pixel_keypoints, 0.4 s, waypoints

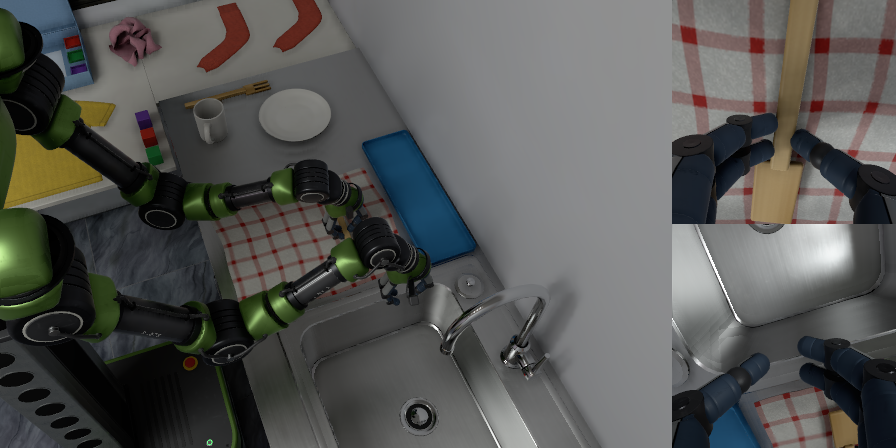R 146 151 1391, 1 56 83, -99 14 -8, 21, tips 0 -20 145, 12 19 146, -12 19 146. L 22 13 1564, 3 55 83, 94 -30 16, 10, tips 0 14 144, 12 -13 146, -12 -14 146. Base. Camera 1334, -1 -56 -83

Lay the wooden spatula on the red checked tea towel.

R571561500577600500556605500t500500500i500500500m500500500 L507470508512510507504514508t500489496i500510496m500510496 B500500500
